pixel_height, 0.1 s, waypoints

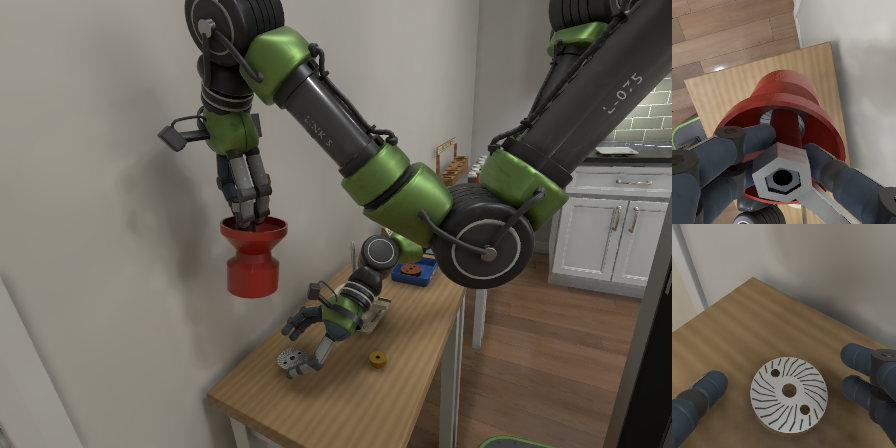R -115 425 501, -82 57 -4, -14 -14 98, 74, tips 0 -46 145, 12 45 147, -12 45 147. L -139 136 440, 0 100 0, -65 0 76, 14, tips 0 17 144, 12 -14 146, -12 -13 146. Camera 462, -3 34 94, 100 8 0

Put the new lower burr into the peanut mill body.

R293355021500500500501t500500500i500500500m500500500 L245212329500501500486t500478490i500521490m500516493
